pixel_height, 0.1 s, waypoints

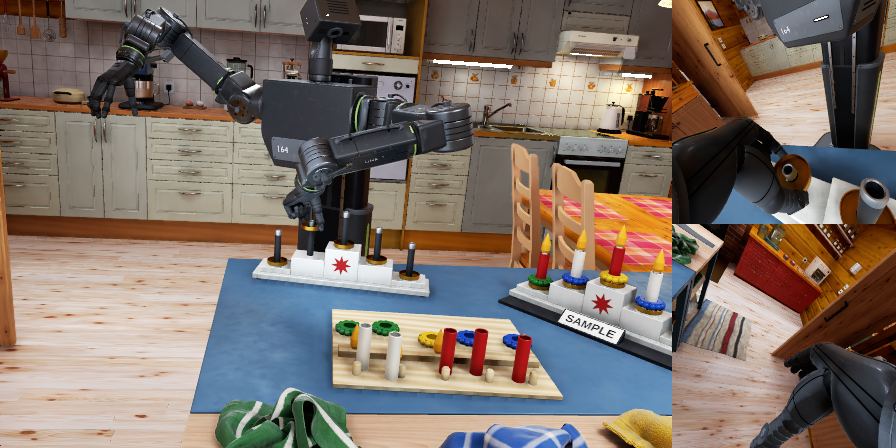R -482 144 1354, 0 100 0, -42 0 -91, 81, tips 13 -10 103, 18 89 104, 3 90 105, -11 90 102, -24 88 86. L -33 349 1268, 26 94 24, 67 0 -74, 29, tips 14 -9 104, 12 -63 105, 5 -37 55, -8 -36 49, -18 -34 44. Base. Camera 480, 2 26 96, 100 -7 0

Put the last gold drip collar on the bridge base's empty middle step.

R118111337 L309237096499500501485t500491499i501508499m500500499r500500499l500499500 B500500500
